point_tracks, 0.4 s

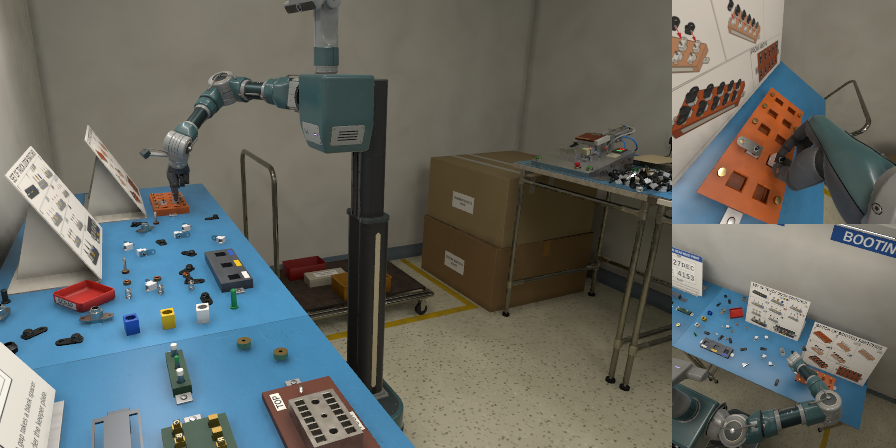R -559 -98 1758, -1 95 31, -38 -29 88, 4, tips 15 33 124, 16 59 125, 7 45 63, -10 43 56, -22 42 51. Base. Camera 1389, 1 -95 -30
0: (171.1, 160.8, 1.721)
1: (174.8, 195.7, 1.747)
2: (174.0, 194.1, 1.768)
3: (0.015, 0.033, 0.124)
4: (0.016, 0.059, 0.125)
5: (0.007, 0.045, 0.063)
6: (-0.010, 0.043, 0.056)
7: (-0.022, 0.042, 0.051)
base: (0.000, 0.000, 0.000)

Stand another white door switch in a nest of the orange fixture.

0: (170.9, 162.9, 1.723)
1: (174.5, 197.6, 1.751)
2: (173.9, 196.2, 1.769)
3: (0.016, 0.047, 0.120)
4: (0.018, 0.045, 0.120)
6: (-0.011, 0.043, 0.056)
7: (-0.021, 0.041, 0.051)
